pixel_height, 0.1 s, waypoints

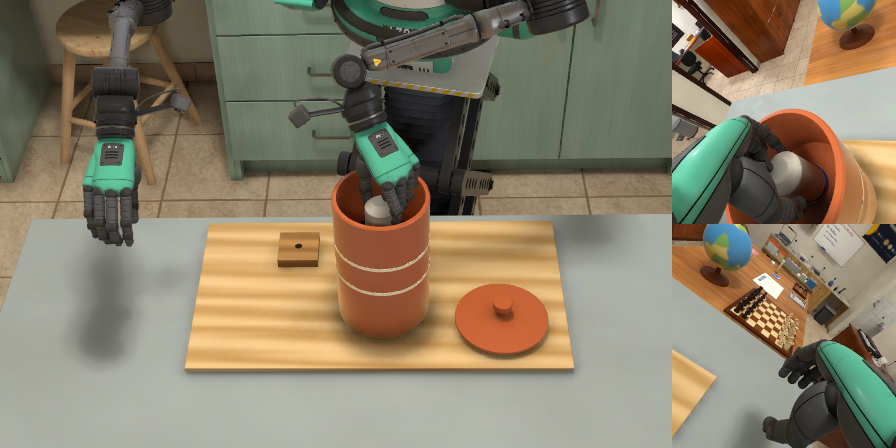R -373 1176 1261, -1 98 -21, -3 -21 -98, 50, tips 15 14 124, 21 79 125, 4 79 125, -12 80 121, -28 82 109. L 19 1163 1264, -2 100 0, -56 -1 83, 38, tips 15 -11 124, 15 -83 125, 6 -44 74, -10 -40 66, -21 -39 59. Base. Camera 1398, -3 68 73, 100 4 0

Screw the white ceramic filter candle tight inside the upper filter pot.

R129226222500500500499t500501500i500500500m500500500r500500500l500500501 L381210235501405499501t499499500i500500500m500500500r500500500l500500500 B500499500
